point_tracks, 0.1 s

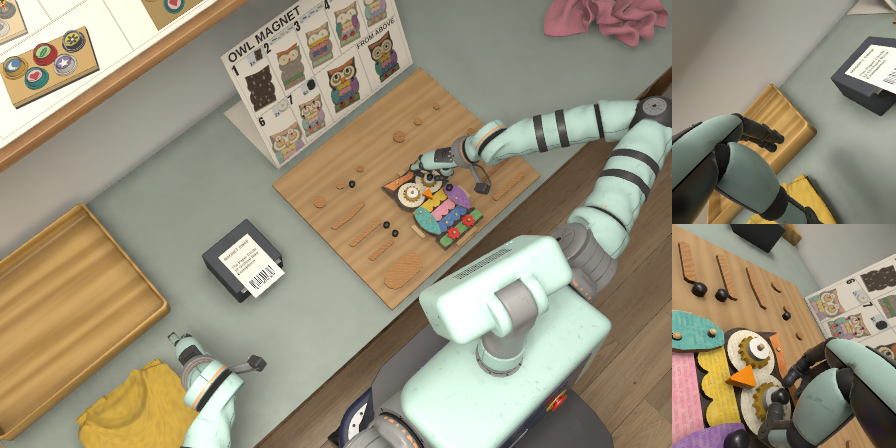R 200 -100 1554, -6 38 93, -98 -21 3, 10, tips 14 23 90, 15 56 91, 5 37 62. L -236 236 1238, -1 38 93, 67 69 -27, 81, tips 13 10 103, 18 -89 104, 3 -90 105. Base. Camera 1431, 2 -38 -93
0: (438.1, 150.7, 1.443)
1: (434.4, 178.2, 1.553)
2: (420.6, 175.2, 1.554)
3: (0.014, 0.023, 0.090)
4: (0.015, 0.056, 0.091)
5: (0.005, 0.037, 0.062)
10: (186.2, 344.2, 1.127)
11: (216.9, 381.5, 1.225)
12: (180.7, 338.4, 1.252)
13: (0.013, 0.010, 0.103)
14: (0.018, -0.089, 0.104)
15: (0.003, -0.090, 0.105)
base: (0.000, 0.000, 0.000)

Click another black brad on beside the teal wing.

0: (438.5, 150.1, 1.441)
1: (434.8, 177.6, 1.552)
2: (421.1, 174.7, 1.553)
3: (0.014, 0.023, 0.091)
10: (186.0, 344.3, 1.127)
11: (216.8, 381.6, 1.225)
12: (180.6, 338.5, 1.252)
